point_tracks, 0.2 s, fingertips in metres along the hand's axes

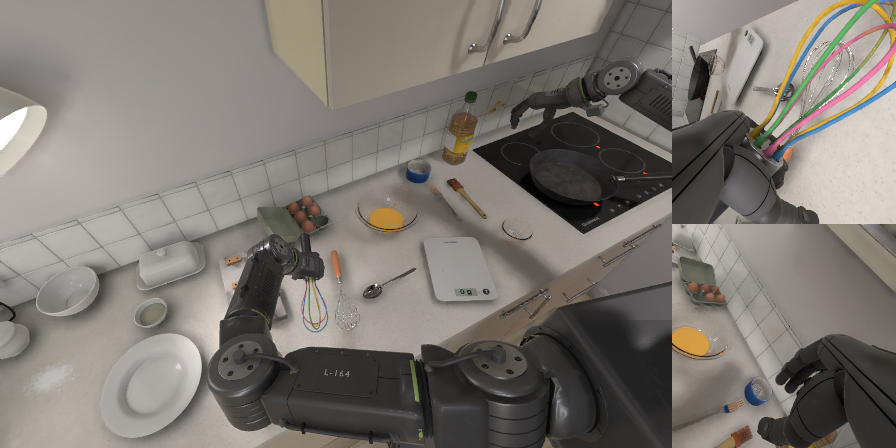R 481 -244 835, -11 58 81, -83 -50 25, 34, tips 13 16 104, 17 62 105, 4 62 105, -11 63 102, -23 64 92. L -70 140 865, -14 37 92, -99 0 -15, 10, tips 13 -2 105, 17 -26 71, 5 -23 64, -7 -20 60, -14 -26 81. Base. Camera 836, -4 -66 -75
0: (553.8, 84.0, 0.738)
1: (533.6, 131.9, 0.828)
2: (513.2, 122.9, 0.841)
3 thumb: (0.013, 0.016, 0.104)
4 index: (0.017, 0.062, 0.105)
5 middle: (0.004, 0.062, 0.105)
6 ring: (-0.011, 0.063, 0.102)
7 little: (-0.023, 0.064, 0.092)
10: (311.9, 264.7, 0.755)
11: (302.9, 276.1, 0.863)
12: (314.1, 275.8, 0.867)
13 thumb: (0.013, -0.002, 0.105)
14 index: (0.017, -0.026, 0.071)
15 middle: (0.005, -0.023, 0.064)
16 ring: (-0.007, -0.020, 0.060)
17 little: (-0.014, -0.026, 0.081)
base: (0.000, 0.000, 0.000)

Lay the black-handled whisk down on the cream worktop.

0: (553.7, 83.9, 0.738)
1: (533.6, 131.8, 0.829)
2: (513.0, 122.8, 0.842)
3 thumb: (0.012, 0.015, 0.105)
10: (312.8, 277.7, 0.792)
11: (304.4, 287.5, 0.900)
12: (314.9, 287.2, 0.904)
13 thumb: (0.012, -0.003, 0.105)
14 index: (0.016, -0.025, 0.069)
15 middle: (0.005, -0.024, 0.062)
16 ring: (-0.007, -0.021, 0.058)
17 little: (-0.012, -0.026, 0.080)
